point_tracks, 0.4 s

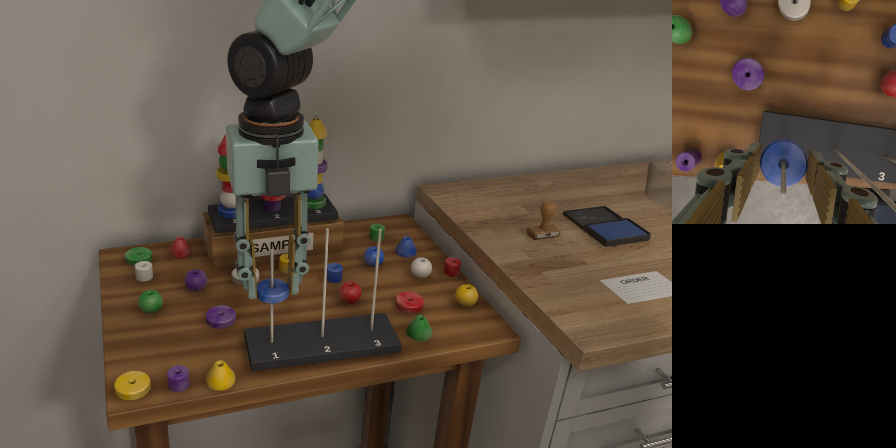R -99 84 1049, -4 88 47, 97 -8 23, 52. Base. Camera 720, 5 -88 -47
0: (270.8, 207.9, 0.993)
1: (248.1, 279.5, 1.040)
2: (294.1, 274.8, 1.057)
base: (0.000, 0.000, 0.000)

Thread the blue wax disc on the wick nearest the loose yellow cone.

0: (271.4, 251.9, 1.027)
1: (251.2, 318.6, 1.077)
2: (291.0, 314.2, 1.092)
